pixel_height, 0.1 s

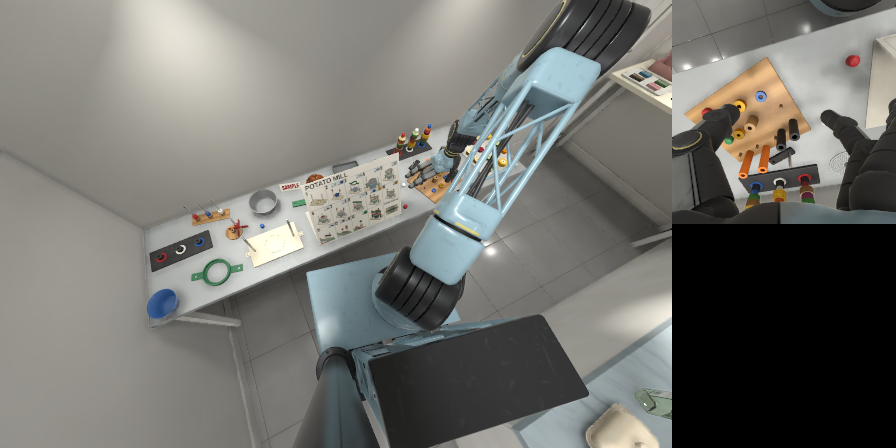R 469 862 673, 0 100 -1, -99 0 -12, 107, tips 0 -70 176, 30 125 156, 0 60 178, -30 125 156. Base. Camera 984, 0 89 45, 100 0 0

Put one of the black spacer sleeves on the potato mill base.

R426173112501506500482t500509500i500500501m500488500r500500501 B500500500
